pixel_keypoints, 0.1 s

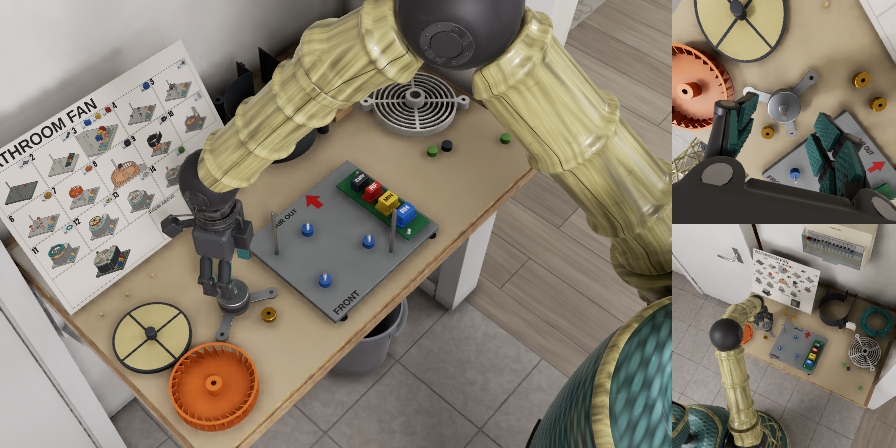R -178 75 1243, -1 60 80, 24 -78 58, 70. Base. Camera 2008, 0 -60 -80

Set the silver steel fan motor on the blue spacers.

R384504503383603503400536503 B500500500
